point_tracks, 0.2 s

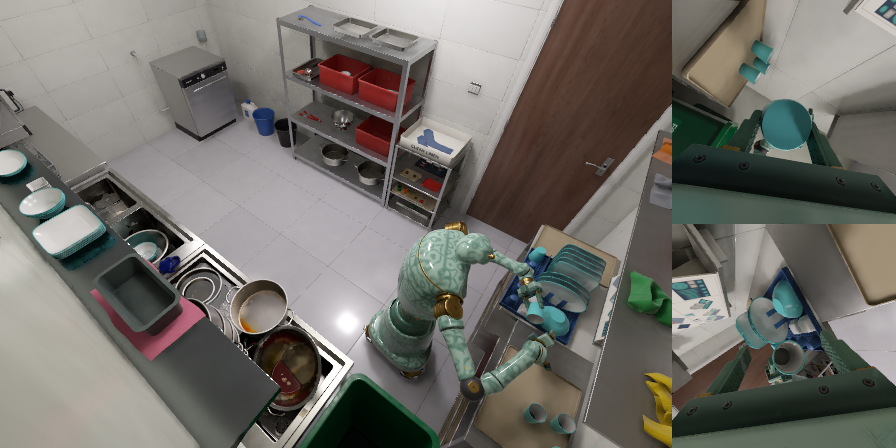R 929 512 1469, 65 -2 76, -58 64 50, 97. L 978 415 1599, -8 79 -61, 33 -56 -76, 60. Base. Camera 2499, 1 -65 -76
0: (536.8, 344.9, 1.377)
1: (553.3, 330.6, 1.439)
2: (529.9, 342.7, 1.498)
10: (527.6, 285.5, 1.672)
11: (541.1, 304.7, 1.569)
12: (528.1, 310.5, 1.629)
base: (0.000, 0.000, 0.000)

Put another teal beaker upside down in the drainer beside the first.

0: (537.6, 347.8, 1.367)
1: (554.4, 337.4, 1.432)
2: (529.6, 348.9, 1.485)
10: (529.4, 280.1, 1.672)
11: (538.7, 301.7, 1.585)
12: (528.4, 304.9, 1.646)
